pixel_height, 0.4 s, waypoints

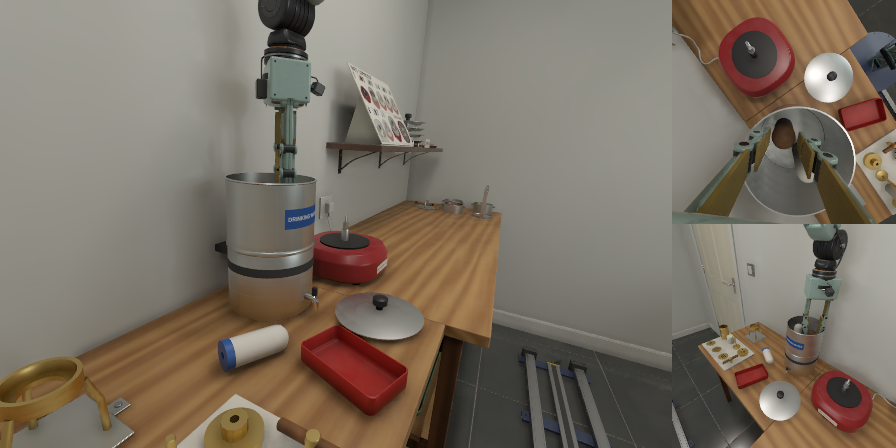R -112 90 716, 0 100 0, 32 0 -95, 53. Camera 372, 1 25 97, 100 -6 0

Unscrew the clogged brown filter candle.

R283179282500577500500
